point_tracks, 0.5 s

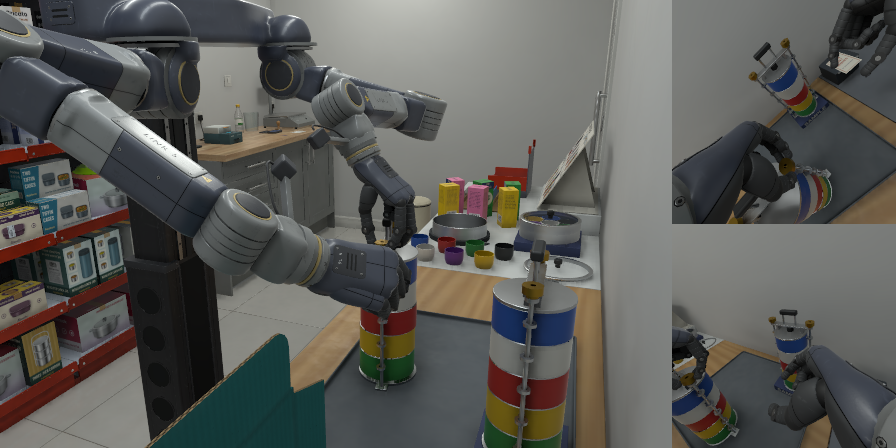R 54 86 711, 22 47 86, 97 -5 -22, 24, tips 15 19 125, 15 74 125, 6 43 74, -10 40 66, -21 39 59. L 76 29 904, -8 93 35, -86 -24 45, 18, tips 16 -30 124, 23 -63 125, 6 -64 124, -10 -40 61, -21 -40 55. Base. Camera 575, -2 -96 -29
0: (360.4, 249.8, 0.608)
1: (360.0, 289.1, 0.716)
2: (393.5, 288.4, 0.706)
3: (0.015, 0.019, 0.125)
4: (0.015, 0.074, 0.125)
5: (0.006, 0.043, 0.074)
6: (-0.010, 0.040, 0.066)
7: (-0.021, 0.039, 0.059)
10: (389.2, 170.4, 0.862)
11: (370.4, 237.2, 0.912)
12: (391.1, 243.2, 0.895)
13: (0.016, -0.030, 0.124)
14: (0.023, -0.063, 0.125)
15: (0.006, -0.064, 0.124)
16: (-0.010, -0.040, 0.061)
17: (-0.021, -0.040, 0.055)
base: (0.000, 0.000, 0.000)

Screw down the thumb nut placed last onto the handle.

0: (360.8, 249.4, 0.609)
1: (360.3, 288.9, 0.716)
2: (393.7, 288.1, 0.707)
3: (0.015, 0.020, 0.124)
10: (382.3, 171.1, 0.856)
11: (380.6, 237.1, 0.914)
12: (381.8, 242.9, 0.894)
13: (0.016, -0.046, 0.119)
14: (0.022, -0.056, 0.123)
15: (0.006, -0.058, 0.122)
16: (-0.010, -0.041, 0.057)
17: (-0.021, -0.042, 0.051)
